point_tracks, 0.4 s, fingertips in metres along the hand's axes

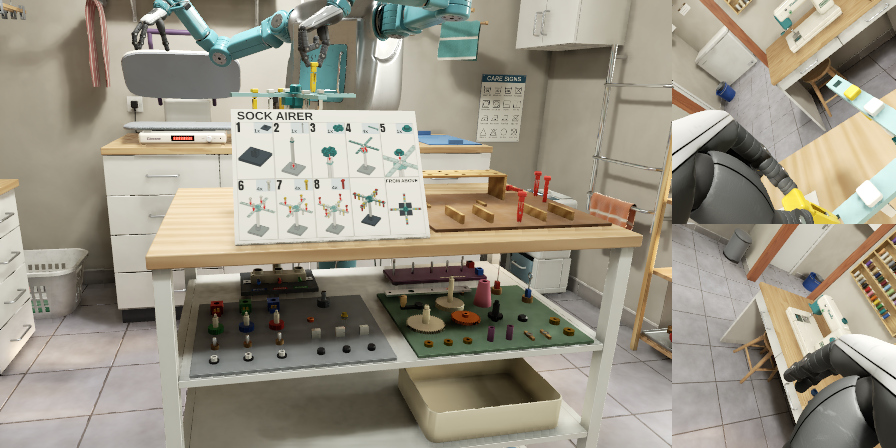R -655 -634 1824, -2 96 27, -59 21 -78, 96, tips 15 -12 123, 21 106 124, 4 106 125. L -59 -416 1305, -3 97 25, 90 -8 42, 7, tips 16 -31 124, 16 -61 125, 6 -44 63. Base. Camera 1208, 2 -96 -27
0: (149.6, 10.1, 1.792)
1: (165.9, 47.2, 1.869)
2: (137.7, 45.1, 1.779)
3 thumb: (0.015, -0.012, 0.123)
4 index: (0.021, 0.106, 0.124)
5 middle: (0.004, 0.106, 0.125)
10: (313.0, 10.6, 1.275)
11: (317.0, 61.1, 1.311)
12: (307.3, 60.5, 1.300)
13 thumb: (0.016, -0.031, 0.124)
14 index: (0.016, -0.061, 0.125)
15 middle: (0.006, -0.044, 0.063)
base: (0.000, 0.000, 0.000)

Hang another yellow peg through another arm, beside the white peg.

0: (149.5, 10.2, 1.792)
1: (165.8, 47.2, 1.870)
2: (137.6, 45.1, 1.779)
10: (312.9, 14.6, 1.278)
11: (315.7, 64.8, 1.312)
12: (308.5, 64.4, 1.304)
13 thumb: (0.017, -0.041, 0.121)
14 index: (0.017, -0.051, 0.122)
